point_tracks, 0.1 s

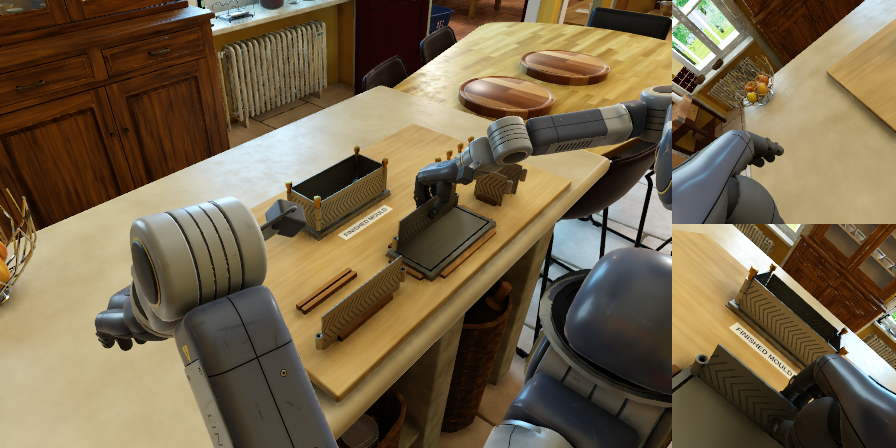R 194 -27 1043, -7 78 62, -79 -42 44, 0, tips 15 38 124, 21 53 125, 4 52 125, -12 51 121, -27 53 109. L -160 136 504, 1 80 59, 75 39 -54, 96, tips 15 12 123, 21 -106 124, 4 -106 125, -13 -107 122, -28 -104 102. Base. Camera 677, -1 -80 -60
0: (438.0, 161.7, 0.968)
1: (430.8, 212.2, 1.038)
2: (422.5, 208.3, 1.047)
3: (0.015, 0.038, 0.124)
4: (0.021, 0.053, 0.125)
5: (0.004, 0.052, 0.125)
6: (-0.012, 0.051, 0.121)
7: (-0.027, 0.053, 0.109)
10: (152.1, 267.9, 0.433)
11: (214.3, 387.5, 0.473)
12: (148.4, 327.4, 0.536)
13: (0.015, 0.012, 0.123)
14: (0.021, -0.106, 0.124)
15: (0.004, -0.106, 0.125)
16: (-0.013, -0.107, 0.122)
17: (-0.028, -0.104, 0.102)
base: (0.000, 0.000, 0.000)

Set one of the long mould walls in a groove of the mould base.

0: (437.8, 162.1, 0.969)
1: (430.7, 212.6, 1.039)
2: (422.5, 208.7, 1.048)
3: (0.015, 0.040, 0.124)
4: (0.021, 0.051, 0.124)
5: (0.004, 0.051, 0.126)
10: (151.8, 267.6, 0.434)
11: (214.1, 387.0, 0.474)
12: (148.3, 327.1, 0.536)
